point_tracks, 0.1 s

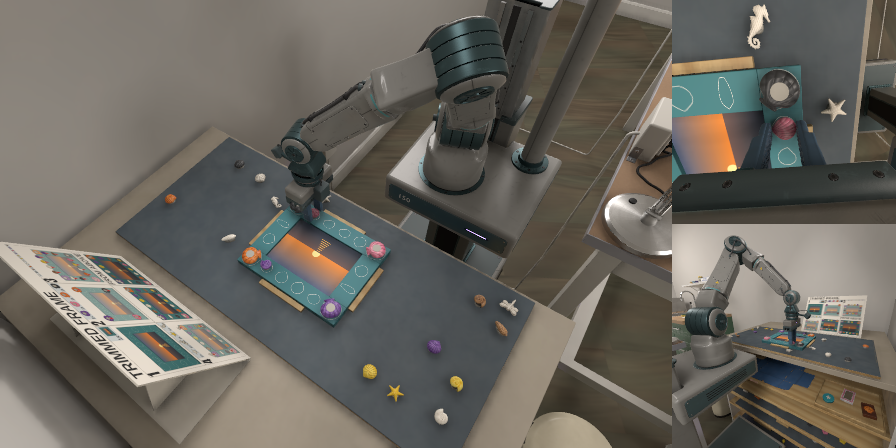R -54 -32 1027, 4 58 81, 59 -67 45, 28. Base. Camera 864, -4 -58 -82
0: (307.4, 175.8, 0.930)
1: (306.0, 216.5, 1.016)
2: (318.4, 203.2, 1.038)
base: (0.000, 0.000, 0.000)

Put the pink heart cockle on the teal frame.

0: (308.1, 177.6, 0.934)
1: (306.4, 217.6, 1.021)
2: (318.4, 204.8, 1.042)
